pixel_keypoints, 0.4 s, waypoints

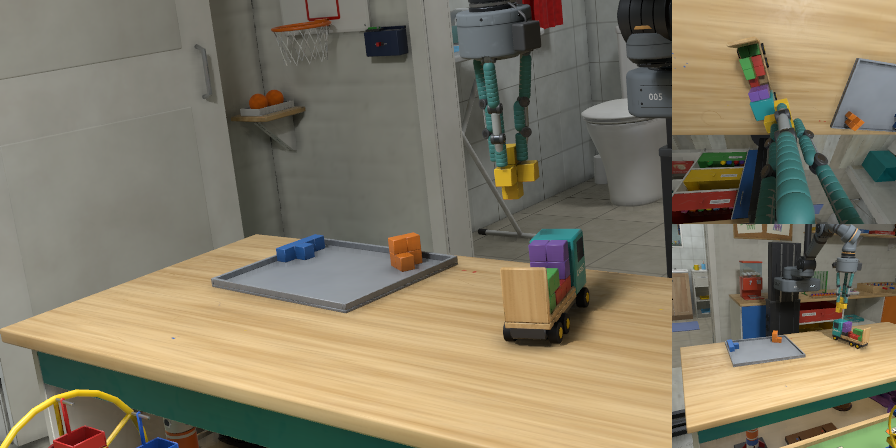R 236 -98 1553, 13 96 25, -99 14 -5, 28. Base. Camera 533, -12 -96 -23

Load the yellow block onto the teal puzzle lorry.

R674325468696453467668458468
